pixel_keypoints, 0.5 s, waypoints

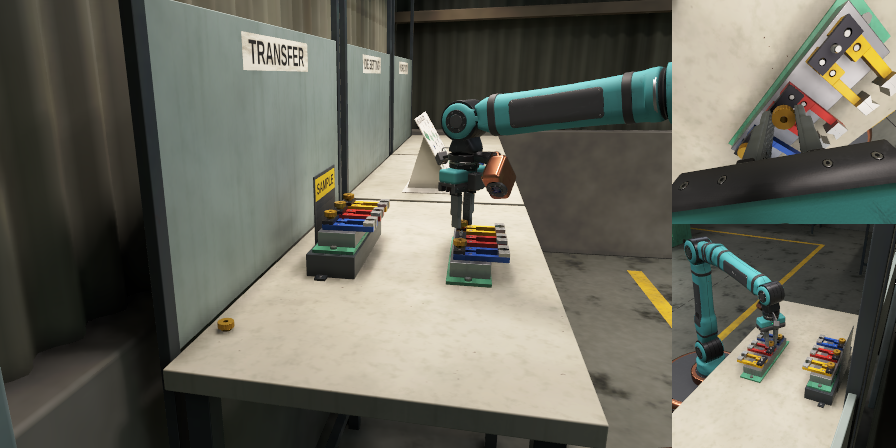R 283 -7 1205, 2 97 26, 80 -17 58, 27. Base. Camera 406, -2 -96 -26

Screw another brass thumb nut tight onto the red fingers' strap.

R626419500621499507627496494 B500500500
